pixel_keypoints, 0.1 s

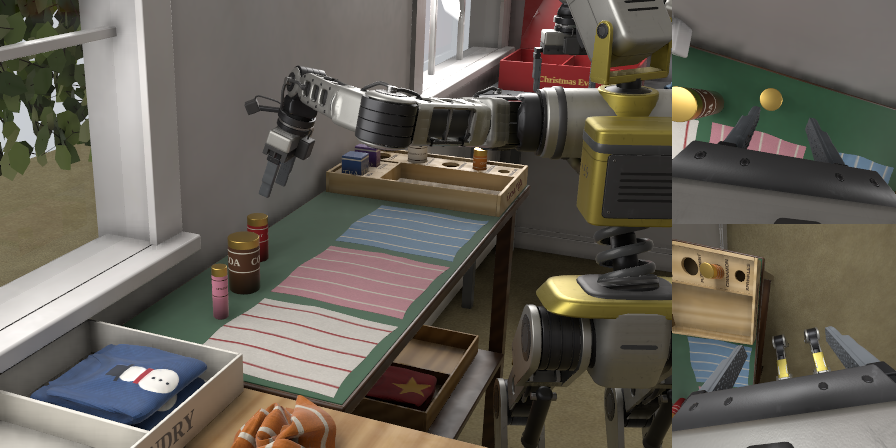R 501 -302 2033, -1 94 34, 100 2 -2, 110. L -118 -75 1760, -32 84 44, 35 -32 88, 65. Base. Camera 678, 1 -94 -34

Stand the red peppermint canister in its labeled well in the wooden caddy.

R730212500 L448375494438448494420468494 B500500500
